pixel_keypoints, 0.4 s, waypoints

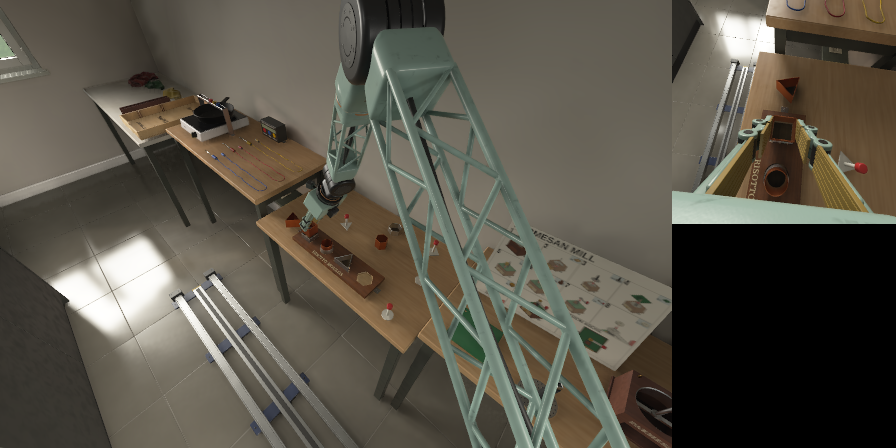R -105 -6 1128, -34 40 85, 70 -49 51, 45. Base. Head 14 45. Camera 889, 0 -71 -70

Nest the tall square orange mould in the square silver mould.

R482478502468501505478492499 B500500500
